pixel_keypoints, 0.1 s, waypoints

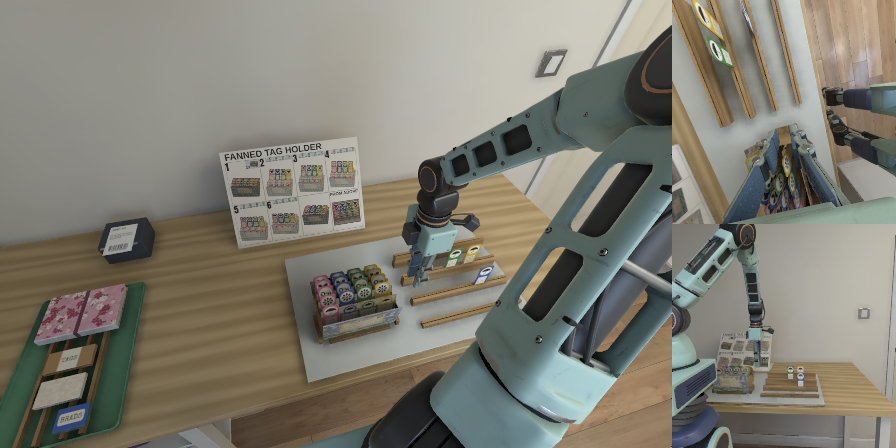R 188 118 747, 0 73 69, 26 66 -70, 20. Base. Head -15 45. Camera 784, 0 -71 -71

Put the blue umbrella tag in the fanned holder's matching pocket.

R618512533601556528610575528 B500500500 E504500
